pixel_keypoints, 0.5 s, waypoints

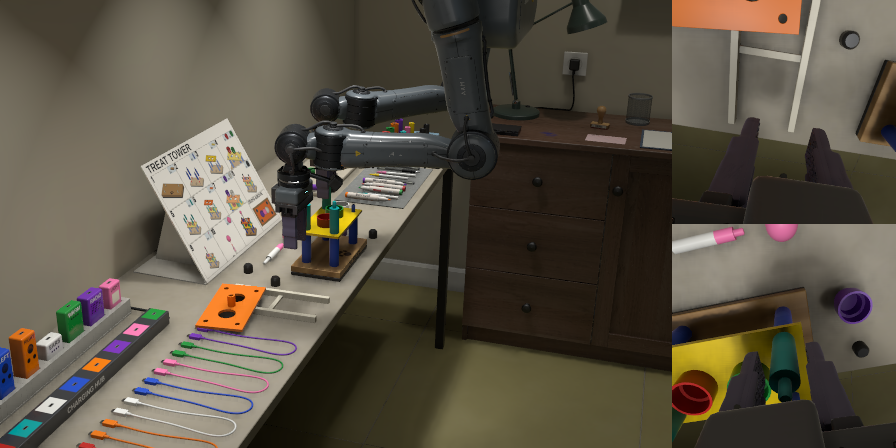R -23 -81 2268, 0 93 38, 33 -36 88, 36. L -87 31 1995, 0 93 37, 33 -35 88, 40. Base. Camera 926, 0 -93 -37

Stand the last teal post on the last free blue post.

R488331501482409499489398502 L428470493433542493425557496 B500500500
